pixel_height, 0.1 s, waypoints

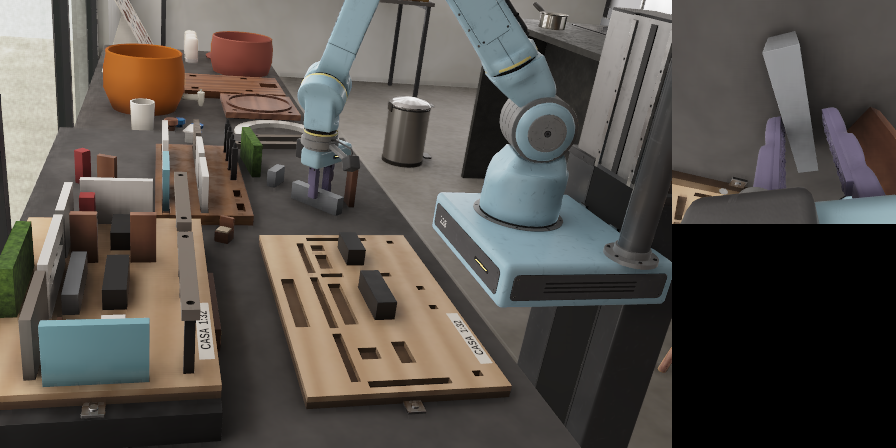R 11 474 1247, 0 100 0, 61 0 79, 29. Base. Camera 508, 4 40 92, 99 -11 0

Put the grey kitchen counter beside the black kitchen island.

R315190035500500500485
